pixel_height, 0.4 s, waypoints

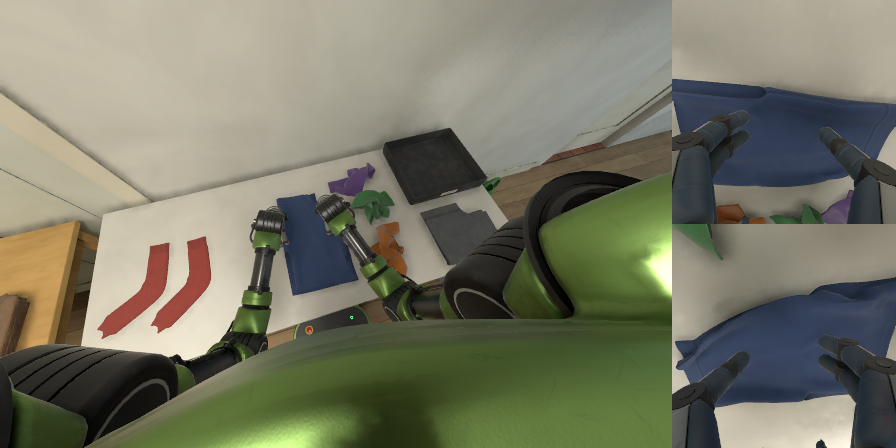R -30 822 408, 0 100 -1, 26 -1 -97, 74, tips 0 -46 146, 12 45 146, -12 45 146. L -212 822 361, 0 100 0, -27 0 96, 74, tips 0 46 145, 12 -45 147, -12 -45 147. Base. Camera 955, 0 90 44, 100 0 0

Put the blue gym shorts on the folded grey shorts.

R327221134500500500501t500500500i500500500m500500500 L282232134500500500501t500500500i500499500m500500500 B501506487
